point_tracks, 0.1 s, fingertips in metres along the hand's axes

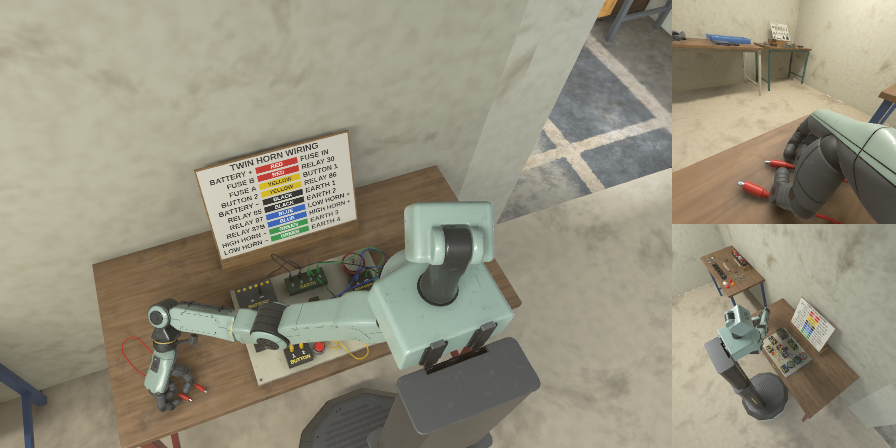R -435 494 1553, 37 71 60, -55 68 -48, 9, tips 23 36 128, 24 76 130, 7 52 89, -14 49 80. Base. Camera 1574, 3 -56 -83
0: (158.4, 373.6, 1.481)
1: (185.5, 392.4, 1.560)
2: (178.6, 400.9, 1.546)
3 thumb: (0.023, 0.036, 0.128)
4 index: (0.024, 0.076, 0.130)
5 middle: (0.007, 0.052, 0.089)
6 ring: (-0.014, 0.049, 0.080)
base: (0.000, 0.000, 0.000)

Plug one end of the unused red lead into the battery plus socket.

0: (158.9, 373.9, 1.484)
1: (185.7, 393.1, 1.562)
2: (179.3, 400.9, 1.549)
3 thumb: (0.022, 0.039, 0.129)
4 index: (0.024, 0.074, 0.131)
5 middle: (0.007, 0.053, 0.089)
